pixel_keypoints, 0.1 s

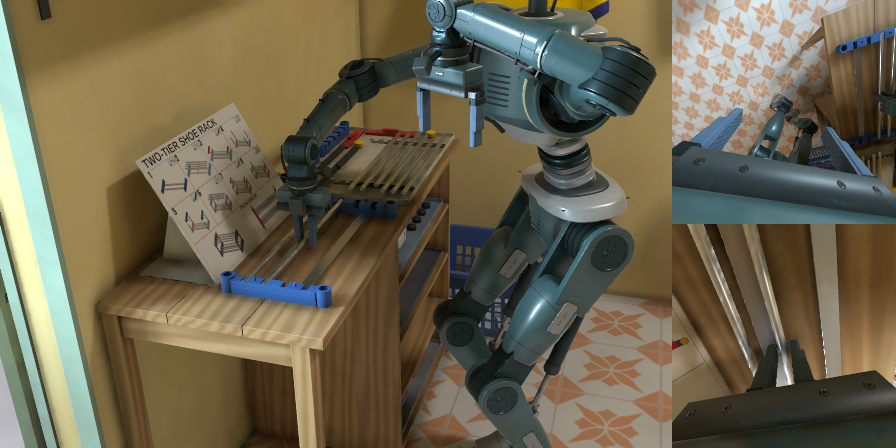R -65 33 1744, 5 91 42, 93 11 -34, 19. L 196 -159 1352, 6 90 42, -62 -30 72, 110. Base. Camera 784, -5 -91 -42

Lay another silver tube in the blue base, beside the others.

R466443499460516499479519498 B500500500
